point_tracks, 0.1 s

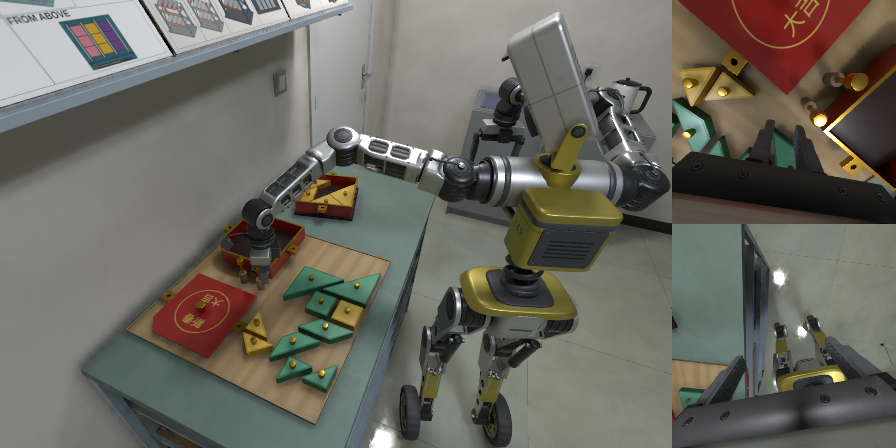R 479 -196 1085, -2 78 62, 100 5 -4, 110. L -193 140 964, -5 78 62, -6 -62 78, 27. Base. Camera 1664, 2 -78 -62
0: (502.9, 121.8, 1.011)
1: (469.3, 158.3, 1.088)
2: (512.1, 160.3, 1.083)
10: (260.7, 241.2, 0.889)
11: (265.1, 267.9, 0.982)
12: (263.5, 280.5, 0.945)
base: (0.000, 0.000, 0.000)

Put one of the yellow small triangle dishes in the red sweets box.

0: (502.8, 121.8, 1.011)
1: (469.2, 158.3, 1.087)
2: (512.1, 160.3, 1.083)
10: (252.2, 255.9, 0.847)
11: (257.8, 282.5, 0.940)
12: (257.3, 296.2, 0.903)
